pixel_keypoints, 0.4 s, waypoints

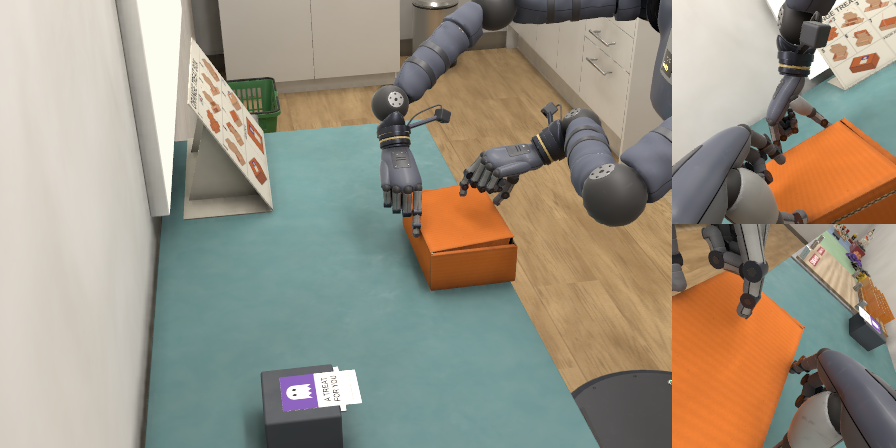R 143 -14 1775, 4 86 50, 15 49 -86, 73, tips 15 -13 123, 15 107 123, 6 43 74, -10 40 66, -22 39 60. L 278 -56 1737, -35 77 54, 93 22 29, 37, tips 15 -11 124, 15 -83 126, 6 -44 75, -10 -40 66, -22 -39 59. Base. Camera 952, -4 -87 -50

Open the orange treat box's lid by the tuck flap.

R572404499568471498577503501t500500500i500501500m500500500r500500500l500500499 L676385503661466503632455502t500500500i500500500m500500500r500500500l500500500 B500500500
